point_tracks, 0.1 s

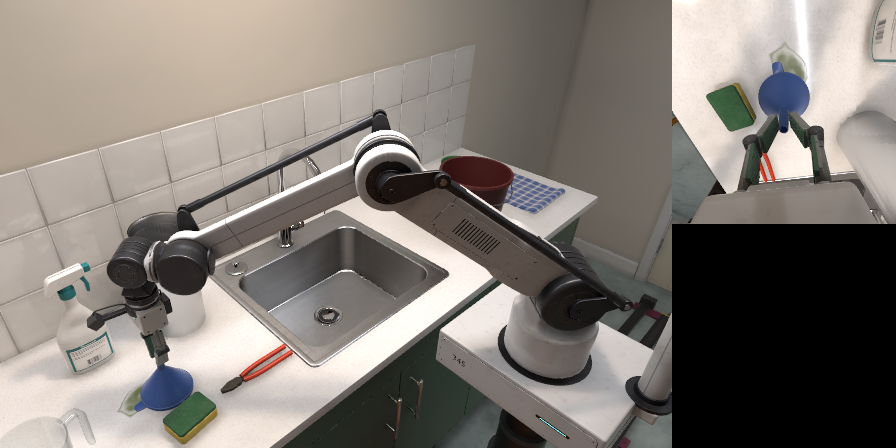R -381 282 1071, 0 84 54, -68 -39 62, 17. Camera 922, 0 -84 -54
0: (146.0, 312.5, 1.006)
1: (161.5, 359.2, 1.059)
2: (153.7, 349.7, 1.082)

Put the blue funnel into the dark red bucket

0: (145.5, 311.9, 1.006)
1: (159.4, 356.5, 1.064)
2: (155.2, 351.3, 1.076)
